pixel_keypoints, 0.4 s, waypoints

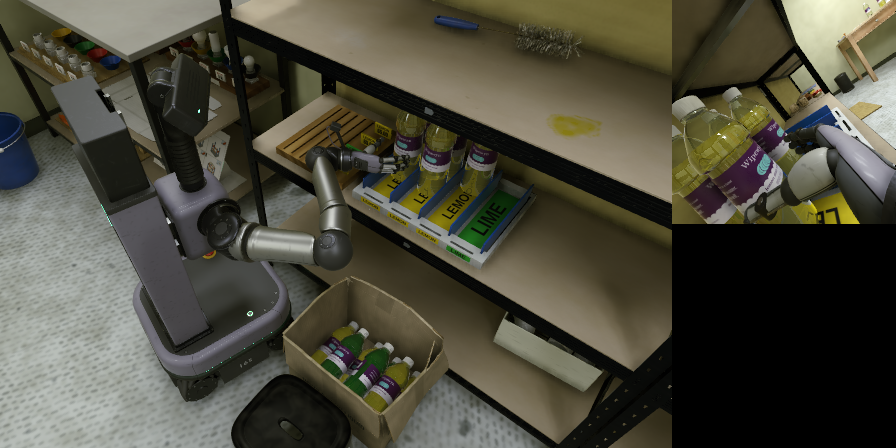R 153 -198 1259, 80 -44 41, 60 59 -54, 81, tips 12 -11 103, 18 89 104, 3 89 105, -11 90 102. Base. Camera 1521, 0 -67 -74

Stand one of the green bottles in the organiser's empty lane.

R531463421541418443573449460t500500500i500500500m500500500r500500500 B500500500
